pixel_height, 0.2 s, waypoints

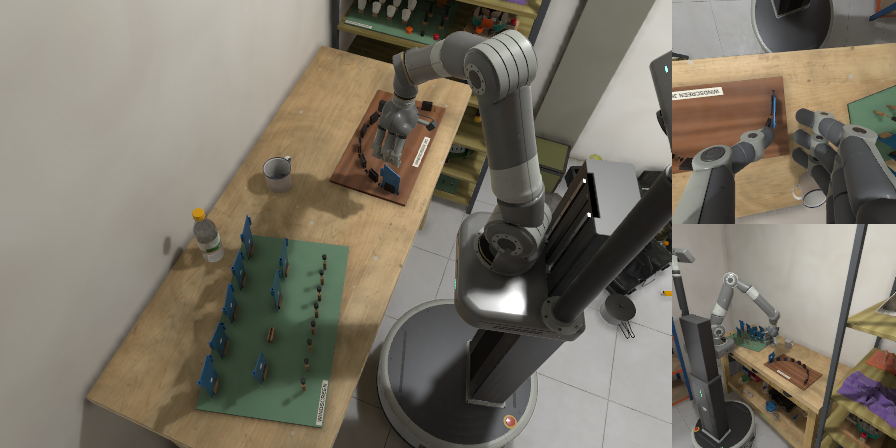R 162 1135 1000, -8 99 -11, -51 -13 -85, 25, tips 0 -25 176, 30 24 178, 0 23 178, -30 24 178. Base. Camera 1338, 0 83 55, 100 0 0

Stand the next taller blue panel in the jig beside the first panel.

R387145248500506499501t500499500i500500500m500500500r500500500 B500500500
